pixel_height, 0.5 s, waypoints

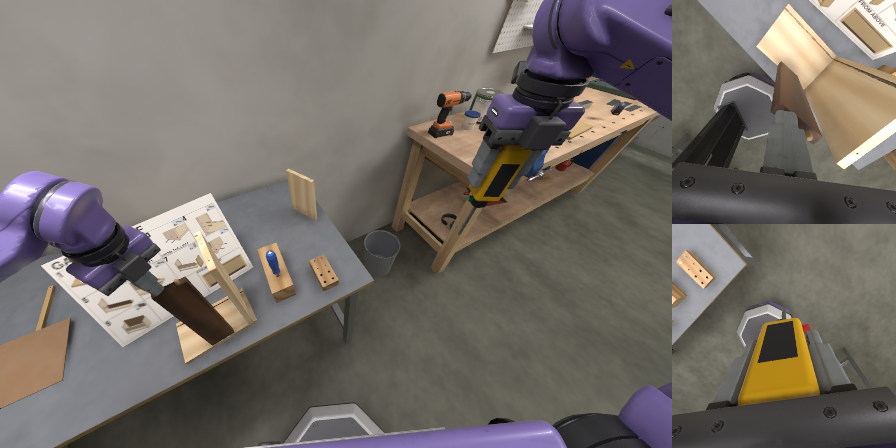R 261 242 325, 0 100 1, 100 0 -5, 46. L -350 414 217, 0 100 1, 41 -1 91, 0. Base. Camera 763, 0 74 67, 100 0 0

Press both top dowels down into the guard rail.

R490176521500500499490 L156290330498501499501 B500500500
